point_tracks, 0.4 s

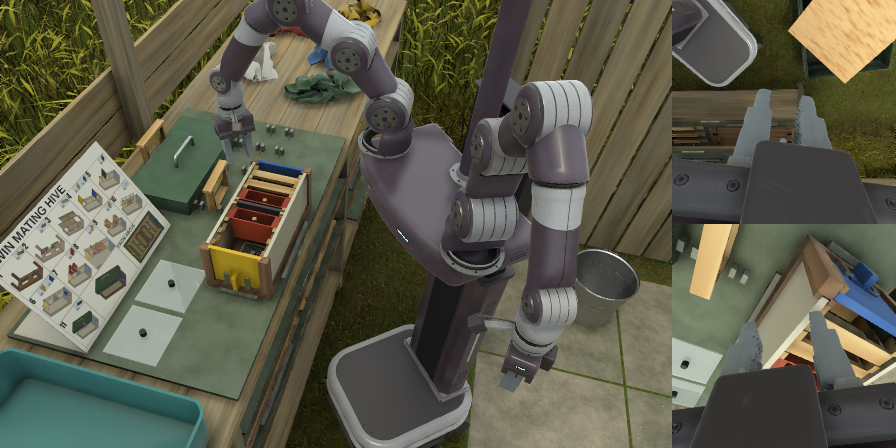R -259 -184 1464, 3 76 65, 89 -31 33, 44. L 309 270 968, -2 69 73, -44 64 -62, 24. Base. Camera 1151, 3 -68 -73
0: (231.4, 114.4, 1.385)
1: (226.8, 157.4, 1.453)
2: (249.5, 150.9, 1.474)
10: (528.7, 339.2, 0.881)
11: (506.7, 385.6, 0.954)
12: (512.8, 365.3, 0.982)
base: (0.000, 0.000, 0.000)

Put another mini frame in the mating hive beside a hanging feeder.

0: (210.6, 118.6, 1.407)
1: (204.9, 154.3, 1.494)
2: (228.1, 156.0, 1.492)
10: (528.7, 339.1, 0.881)
11: (506.8, 385.5, 0.955)
12: (512.8, 365.2, 0.982)
